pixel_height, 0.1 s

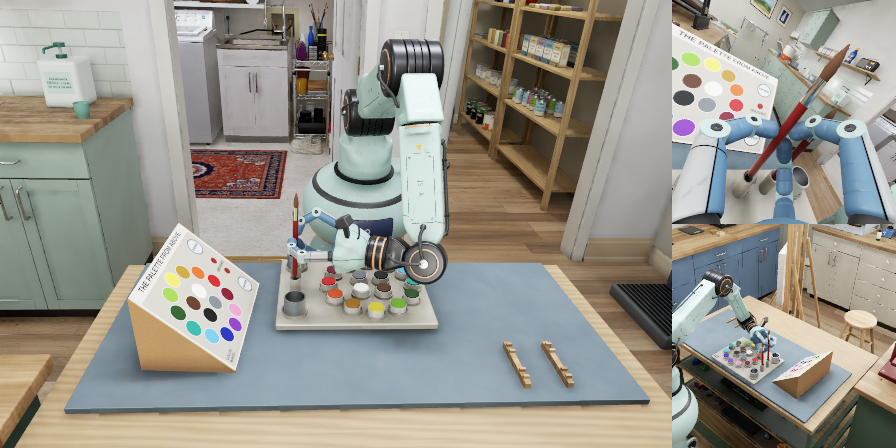R -71 438 797, -95 1 30, 30 -2 95, 12, tips 0 -15 133, 11 8 131, -12 7 132. Base. Camera 591, 1 45 89, 100 -3 0

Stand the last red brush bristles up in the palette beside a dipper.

R291245134500500500497t500502499i500498499m500498500 B500500500
